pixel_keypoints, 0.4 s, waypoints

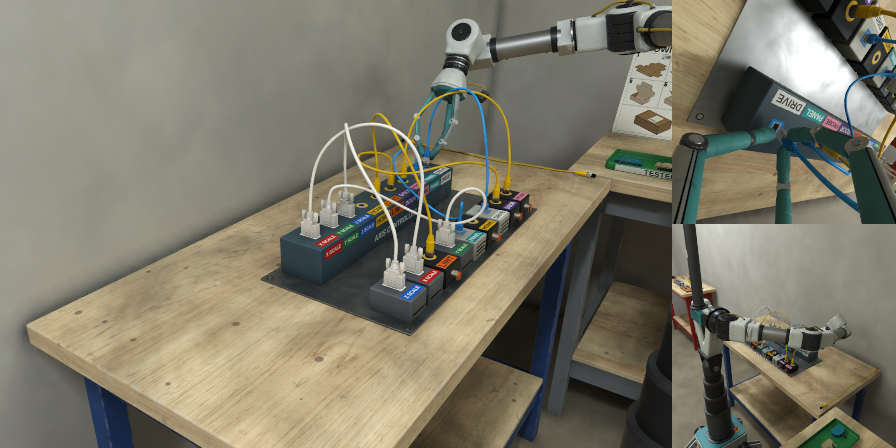R 215 -165 1396, -31 94 -14, -44 -27 -85, 14, tips 0 -17 199, 11 5 201, -11 5 201. Base. Camera 532, 0 -91 -41

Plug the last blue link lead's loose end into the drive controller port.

R606325500593397497590393506t500500500i490500497m510499497 B500500500
